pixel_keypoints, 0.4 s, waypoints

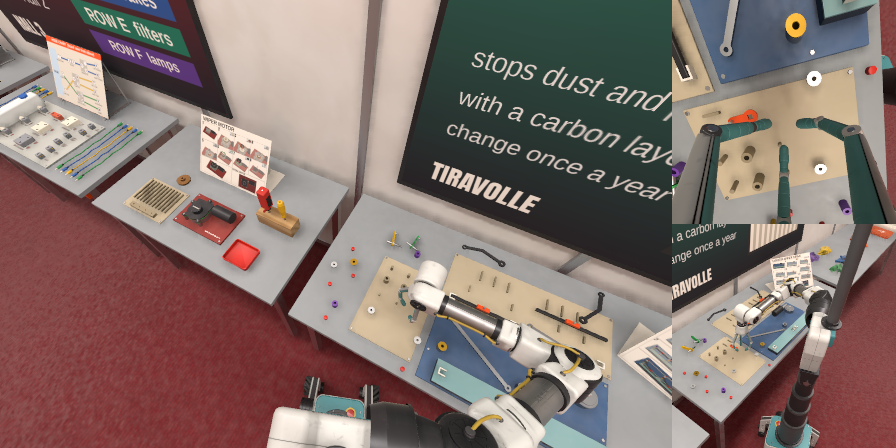R 279 317 1119, 1 56 83, -95 25 -16, 43, tips 0 -28 200, 24 14 199, -25 14 200. Base. Camera 1180, -1 -55 -83

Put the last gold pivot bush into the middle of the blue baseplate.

R542557576545574568533580570t500501500i500500500m500500500 B500500500
